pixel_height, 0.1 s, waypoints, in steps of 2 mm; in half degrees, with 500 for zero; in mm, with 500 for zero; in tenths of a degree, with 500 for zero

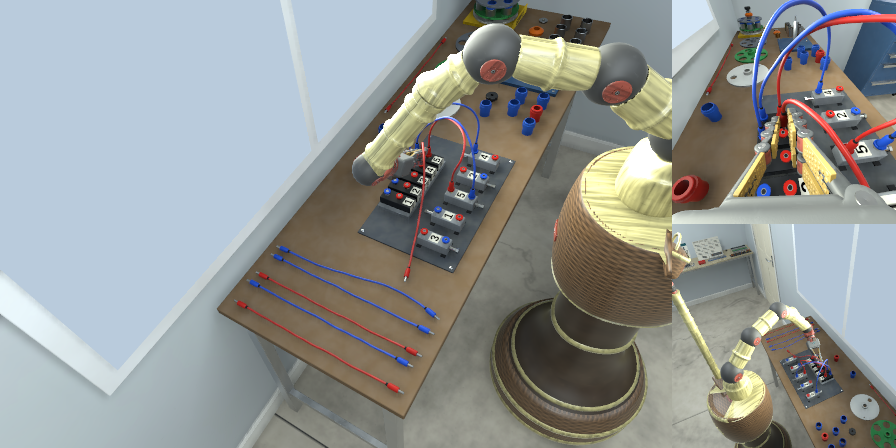R 124 1040 1072, 53 52 67, 79 0 -61, 12. Base. Camera 2012, -9 78 62, 99 11 0

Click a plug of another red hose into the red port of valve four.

R419154483501500500488 B501500500
